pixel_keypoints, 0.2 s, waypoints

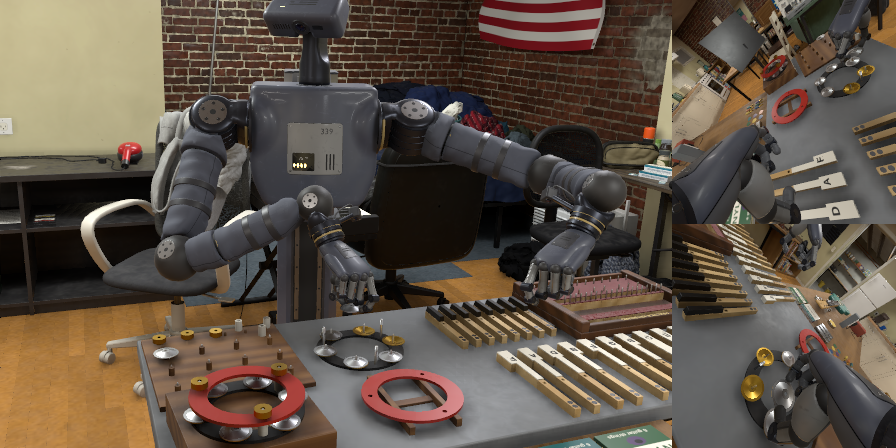R 30 168 1348, -6 98 21, 71 19 -68, 22, tips 17 21 107, 17 72 108, 6 44 65, -10 42 58, -22 41 53. L 370 140 1218, -3 96 27, 82 -13 56, 31, tips 16 -15 107, 16 -79 108, 6 -44 74, -9 -40 66, -21 -39 59. Base. Camera 584, 3 -96 -27

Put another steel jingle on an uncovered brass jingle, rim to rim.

R530549515520633511530639518t500503499i500495499m500500500r500500500l501500500 L715520500716613499699621501t500500500i500500500m500500500r500500500l500500500
